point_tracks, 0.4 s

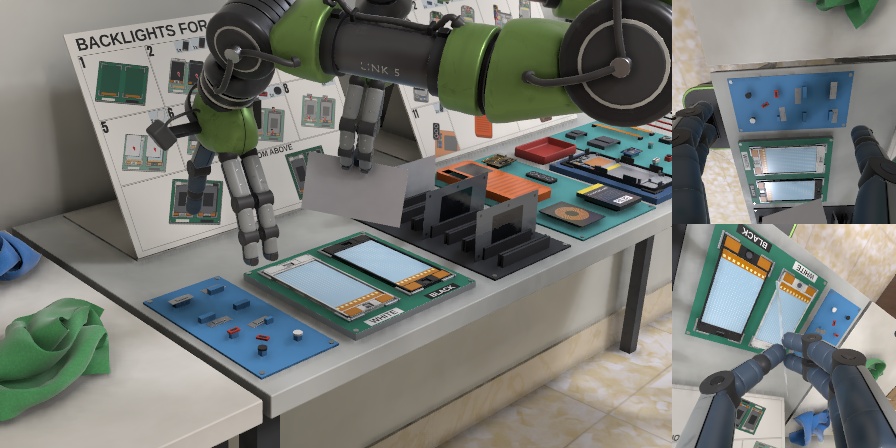R 26 -78 1208, -18 97 15, -21 11 -97, 0, tips 0 -7 145, 12 7 146, -12 6 146. L -118 0 1093, -2 92 39, -56 -33 76, 126, tips 0 75 145, 12 -74 147, -12 -74 147. Base. Camera 1366, 3 -92 -39
0: (376.1, 54.6, 1.190)
1: (359.1, 156.0, 1.218)
2: (355.8, 156.8, 1.198)
3: (0.000, -0.007, 0.145)
4: (0.012, 0.007, 0.146)
5: (-0.012, 0.006, 0.146)
10: (222.0, 114.8, 1.046)
11: (193.0, 201.5, 1.148)
12: (259.2, 247.3, 1.038)
13: (0.000, 0.075, 0.145)
14: (0.012, -0.074, 0.147)
15: (-0.012, -0.074, 0.147)
base: (0.000, 0.000, 0.000)

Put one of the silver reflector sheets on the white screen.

0: (356.0, 88.3, 1.177)
1: (332.4, 189.5, 1.198)
2: (323.7, 188.3, 1.181)
3: (0.000, 0.002, 0.140)
4: (0.012, 0.000, 0.144)
5: (-0.012, -0.001, 0.144)
10: (221.9, 114.8, 1.046)
11: (192.9, 201.6, 1.148)
12: (259.2, 247.3, 1.038)
